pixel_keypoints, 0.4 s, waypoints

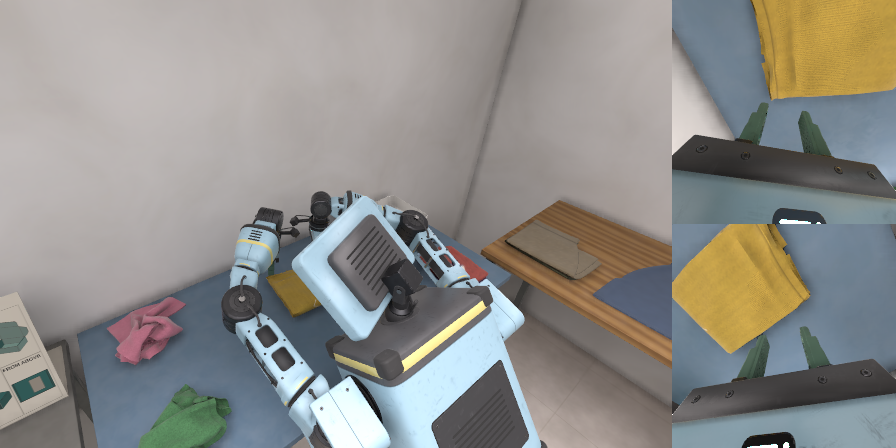R -74 110 1248, -12 83 54, -20 -55 81, 44. L -226 146 1196, -11 77 63, 21 64 -74, 44. Base. Camera 911, 2 -82 -57

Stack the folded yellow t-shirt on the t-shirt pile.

R499512467490560472494543473 L446516509441563510446544511 B500500500
